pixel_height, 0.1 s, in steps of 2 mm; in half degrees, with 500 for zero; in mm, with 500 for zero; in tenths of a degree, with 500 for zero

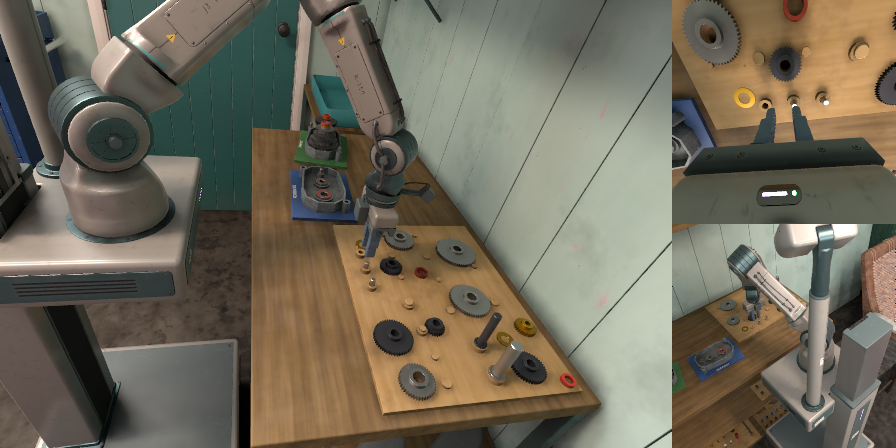R 144 495 603, 0 100 1, 13 1 -99, 23. Base. Camera 1341, 9 59 80, 99 -15 0

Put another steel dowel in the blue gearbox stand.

R370253420500502500500 B500500500
